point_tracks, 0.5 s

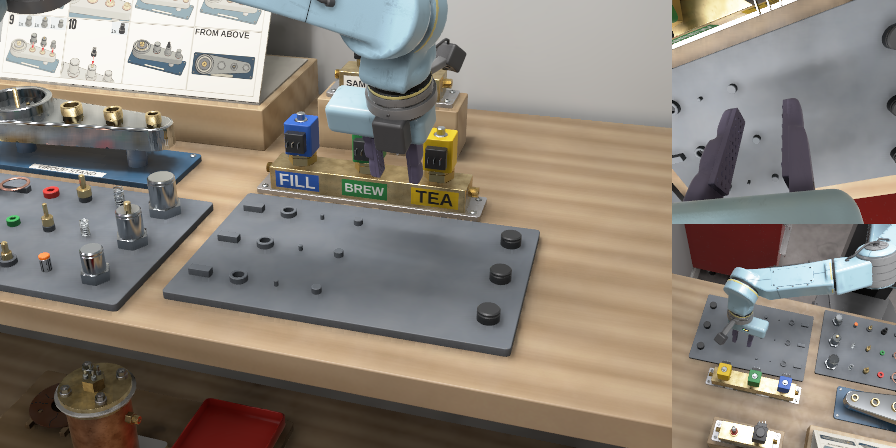R 78 -57 930, 15 70 70, 91 18 -37, 32. Camera 496, -3 -87 -49
0: (398.1, 75.4, 0.846)
1: (386.2, 164.9, 0.940)
2: (432.4, 172.7, 0.920)

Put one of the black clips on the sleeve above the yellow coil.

0: (451.9, 146.7, 0.770)
1: (442.0, 235.0, 0.865)
2: (490.0, 249.4, 0.839)
